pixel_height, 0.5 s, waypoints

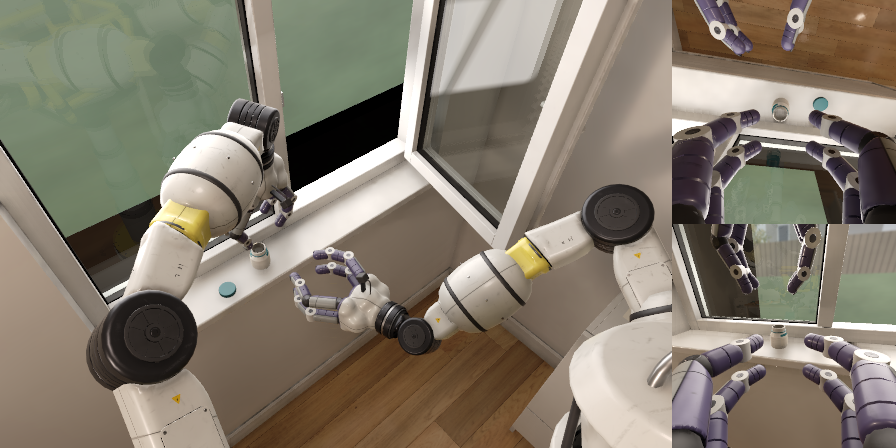R -74 966 733, -78 12 61, 62 0 79, 67, tips 29 -46 234, 29 46 234, -29 46 235, -29 -46 234. L -209 844 803, -13 99 12, -68 0 -73, 80, tips 30 53 235, 29 -53 235, -29 -52 235, -29 52 235. Camera 1038, 0 72 69, 100 0 0

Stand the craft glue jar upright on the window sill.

done
